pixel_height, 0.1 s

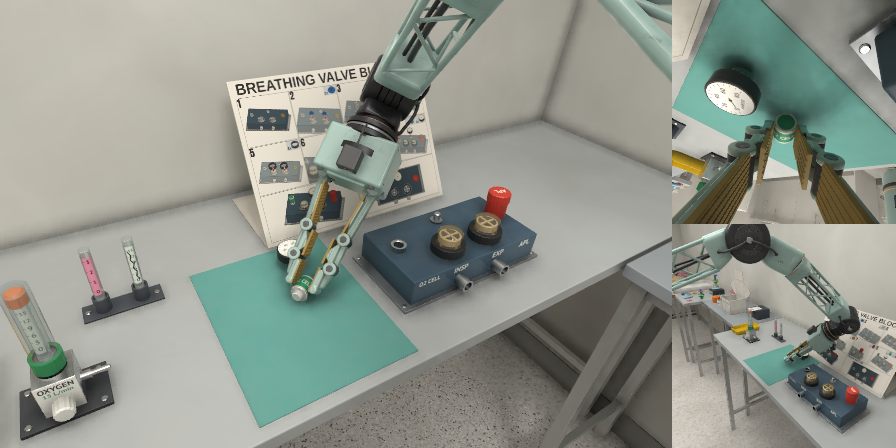R -25 480 541, -38 70 -60, 90 12 -43, 28. Base. Camera 512, 2 57 82, 100 -4 0

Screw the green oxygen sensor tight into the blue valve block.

R307272035500500500491 B500500500
